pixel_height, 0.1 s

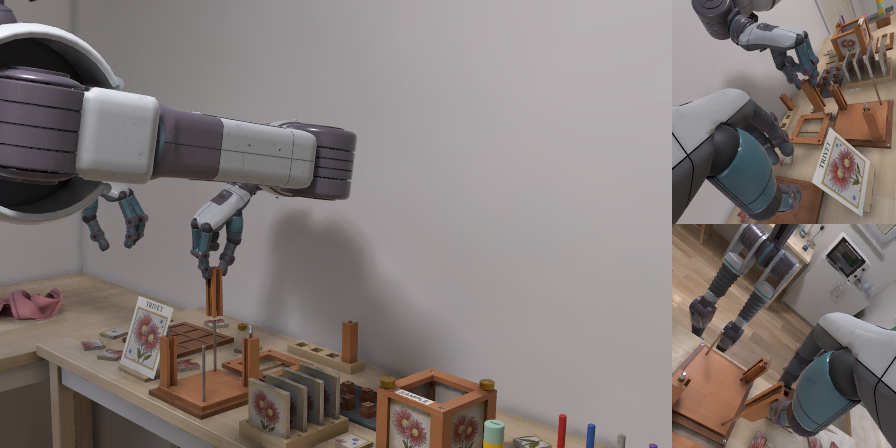R -239 412 1711, -10 99 8, -71 -1 -70, 8, tips 21 38 153, 24 76 155, 9 55 80. L -462 381 1822, 17 98 -1, -98 17 7, 36, tips 22 -30 153, 34 -86 155, 9 -86 154. Base. Camera 652, 0 18 98, 100 -2 0

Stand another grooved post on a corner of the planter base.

R213271232498504502492t501506499i501494499m500499501 L116239271500500500501t500500500i500501500m500500500
